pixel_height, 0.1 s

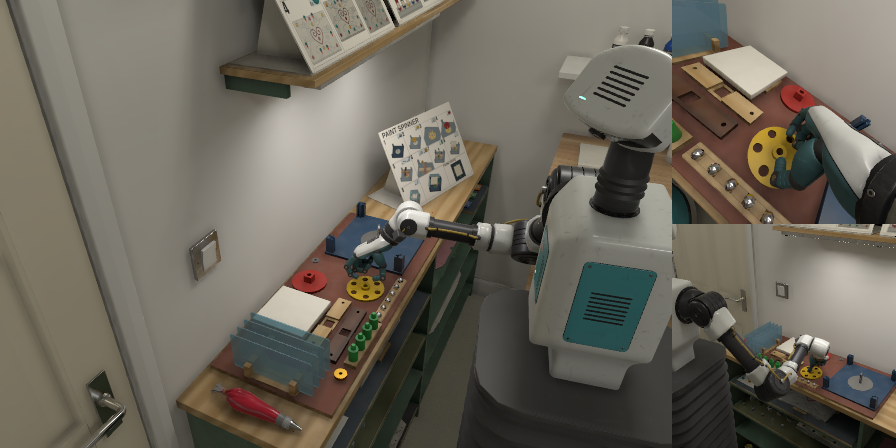R 72 926 1156, -6 96 -28, -98 0 20, 22, tips 16 21 106, 17 73 107, 6 44 75, -10 40 66, -22 39 60. Base. Camera 970, -1 54 84, 100 1 0

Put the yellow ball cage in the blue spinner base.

R364285028500500500500t500500500i499500500m500500500l500500500 B500500500
